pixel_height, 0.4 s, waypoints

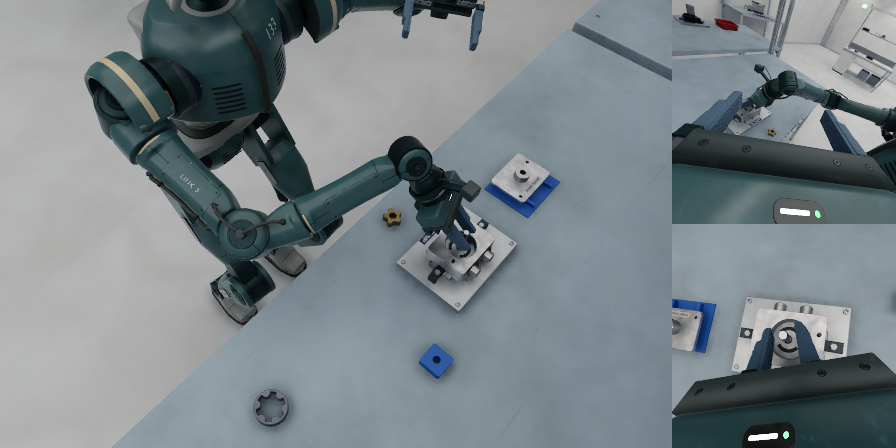R 248 850 515, 58 78 -25, -39 -1 -92, 30. L 188 612 783, -16 21 -97, -98 -10 14, 110. Base. Camera 928, 1 84 54, 100 -1 0

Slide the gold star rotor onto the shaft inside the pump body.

R460222109501496501500 B500500500
